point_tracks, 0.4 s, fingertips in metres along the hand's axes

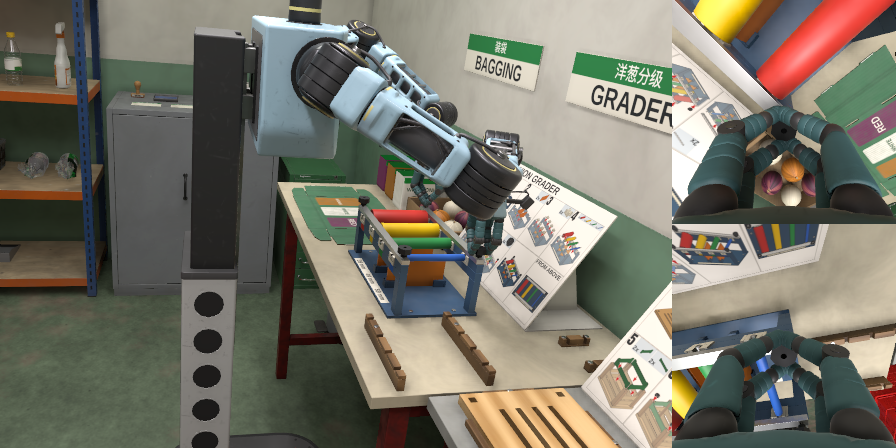R 307 54 1274, -10 93 35, 4 35 -94, 0, tips 20 -5 128, 19 2 128, -19 5 130, -19 -1 128. L 237 -64 1563, -10 93 35, -86 -25 44, 0, tips 20 -1 127, 19 -7 131, -19 0 128, -19 6 130. Base. Camera 620, 10 -93 -35
0: (489.5, 194.7, 1.232)
1: (477.9, 246.4, 1.283)
2: (480.3, 250.1, 1.264)
3 thumb: (0.020, -0.005, 0.128)
4 index: (0.019, 0.002, 0.128)
5 middle: (-0.019, 0.005, 0.130)
6 ring: (-0.019, -0.001, 0.128)
10: (432.9, 153.7, 1.522)
11: (422.3, 197.5, 1.568)
12: (429.4, 199.3, 1.559)
13 thumb: (0.020, -0.001, 0.127)
14 index: (0.019, -0.007, 0.131)
15 middle: (-0.019, 0.000, 0.128)
16 ring: (-0.019, 0.006, 0.130)
base: (0.000, 0.000, 0.000)

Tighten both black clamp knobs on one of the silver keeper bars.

0: (489.4, 194.4, 1.232)
1: (476.9, 245.3, 1.287)
2: (481.0, 250.6, 1.260)
3 thumb: (0.019, -0.015, 0.131)
4 index: (0.019, 0.014, 0.131)
5 middle: (-0.019, 0.014, 0.130)
6 ring: (-0.019, -0.014, 0.130)
10: (432.8, 153.6, 1.522)
11: (421.0, 197.2, 1.568)
12: (430.4, 199.4, 1.558)
13 thumb: (0.019, 0.015, 0.131)
14 index: (0.019, -0.014, 0.130)
15 middle: (-0.019, -0.013, 0.130)
16 ring: (-0.019, 0.014, 0.130)
